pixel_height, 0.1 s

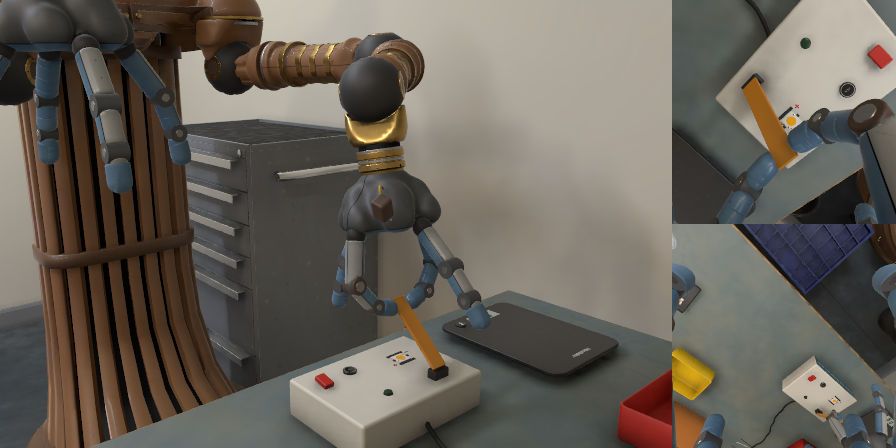R -261 93 633, 0 100 0, 78 0 63, 195, tips 0 -110 179, 109 0 179, 0 109 179, -109 0 179. L 80 311 757, 13 98 -15, -78 0 -63, 18, tips 0 18 163, 129 0 171, 0 -20 163, -127 0 171. Camera 428, 0 25 97, 100 1 0

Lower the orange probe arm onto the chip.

R078160335500500500500 L392323094502500502485t500498499i500500500m500504497r500500500
